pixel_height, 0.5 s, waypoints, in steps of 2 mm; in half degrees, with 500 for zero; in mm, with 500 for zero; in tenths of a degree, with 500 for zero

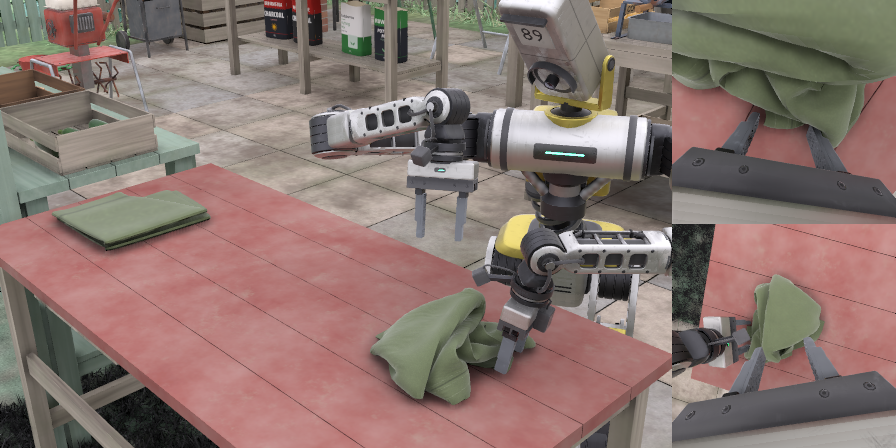R 157 583 1279, -6 97 -25, -94 2 33, 54. L 274 787 1215, -18 98 10, 52 1 85, 66. Base. Camera 1609, -1 40 92, 100 3 0

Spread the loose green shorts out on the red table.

R439231513 L510356408 B500500500
